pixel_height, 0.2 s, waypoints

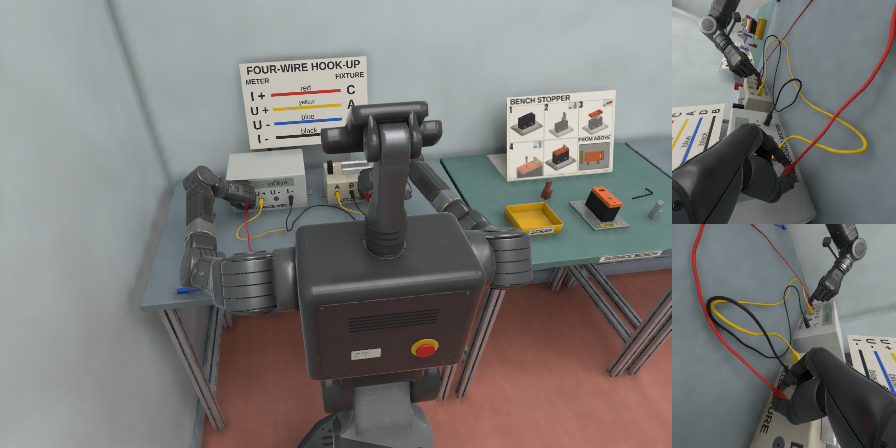R 91 833 1132, -5 88 48, -99 0 -12, 2, tips 16 34 125, 16 57 126, 7 44 65, -10 42 58, -22 41 53. L -310 833 1081, -8 85 52, -99 0 -15, 3, tips 15 -33 124, 16 -57 126, 7 -45 65, -10 -43 57, -22 -41 52. Base. Camera 892, -1 65 76, 100 2 0

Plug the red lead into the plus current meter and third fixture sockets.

R366193061500500500498t502517494i503483494m500501499r500501498l500501499 L246205059500500500497t501485496i503515495m500500498r500500500l501500500 B500500500
